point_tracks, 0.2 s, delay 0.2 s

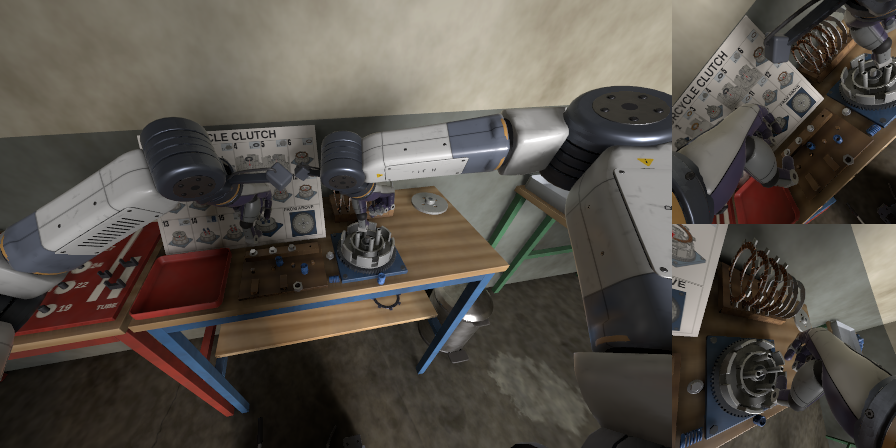R 82 -3 554, 19 80 57, 46 -58 67, 15, tips 17 26 106, 18 68 108, 6 43 74, -9 40 66, -21 39 59. L -147 9 472, 1 76 65, -9 65 -75, 24, tips 16 -19 107, 16 -74 108, 6 -43 74, -10 -41 66, -22 -39 60. Base. Camera 1308, 0 -76 -65
0: (363.6, 175.3, 0.486)
1: (366.8, 226.2, 0.542)
2: (372.1, 217.7, 0.566)
3: (0.017, 0.026, 0.106)
4: (0.018, 0.068, 0.108)
5: (0.006, 0.043, 0.074)
6: (-0.009, 0.040, 0.066)
7: (-0.021, 0.039, 0.059)
10: (247.3, 174.2, 0.393)
11: (258.7, 234.9, 0.455)
12: (265.7, 220.2, 0.489)
13: (0.016, -0.019, 0.107)
14: (0.016, -0.074, 0.108)
15: (0.006, -0.043, 0.074)
16: (-0.010, -0.041, 0.066)
17: (-0.022, -0.039, 0.060)
base: (0.000, 0.000, 0.000)

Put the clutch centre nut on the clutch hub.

0: (363.5, 174.5, 0.485)
1: (366.8, 225.6, 0.541)
2: (372.1, 217.1, 0.565)
3: (0.017, 0.025, 0.107)
6: (-0.010, 0.040, 0.065)
10: (247.3, 174.0, 0.393)
11: (257.9, 236.2, 0.452)
12: (266.3, 218.8, 0.492)
13: (0.017, -0.010, 0.119)
14: (0.015, -0.087, 0.121)
